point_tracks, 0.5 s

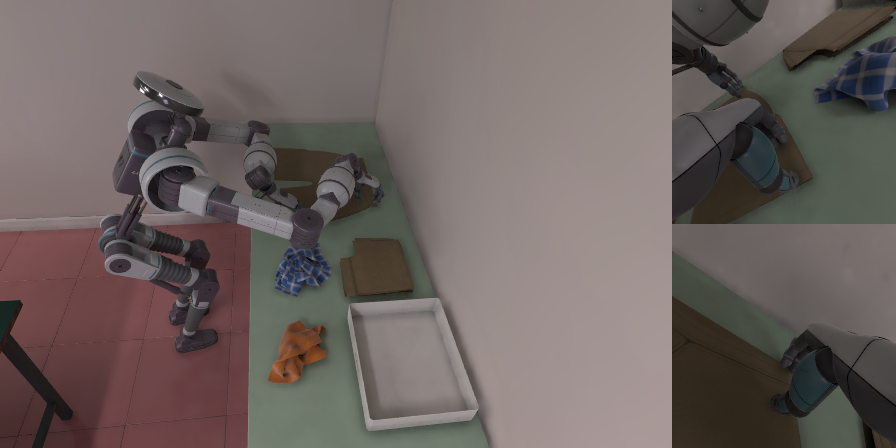R 147 -119 2084, -6 73 68, 99 -5 13, 52, tips 21 21 153, 30 94 155, 6 94 154. L -218 -16 1955, -7 73 68, -99 3 -14, 54, tips 22 -20 153, 29 -94 155, 6 -94 155. Base. Camera 1371, 6 -72 -69
0: (368.8, 177.7, 2.001)
1: (358.5, 198.2, 2.079)
2: (373.4, 197.6, 2.088)
3: (0.021, 0.021, 0.153)
4: (0.030, 0.094, 0.155)
5: (0.006, 0.094, 0.154)
10: (285.9, 198.5, 1.874)
11: (277.6, 219.5, 1.950)
12: (294.4, 219.0, 1.960)
13: (0.022, -0.020, 0.153)
14: (0.029, -0.094, 0.155)
15: (0.006, -0.094, 0.155)
base: (0.000, 0.000, 0.000)

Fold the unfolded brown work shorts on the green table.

0: (368.7, 178.3, 2.004)
1: (358.4, 198.8, 2.081)
2: (373.4, 198.2, 2.091)
4: (0.030, 0.094, 0.154)
10: (285.9, 199.0, 1.876)
11: (279.6, 219.9, 1.953)
12: (292.4, 219.5, 1.961)
13: (0.022, -0.029, 0.153)
14: (0.029, -0.086, 0.153)
15: (0.006, -0.087, 0.154)
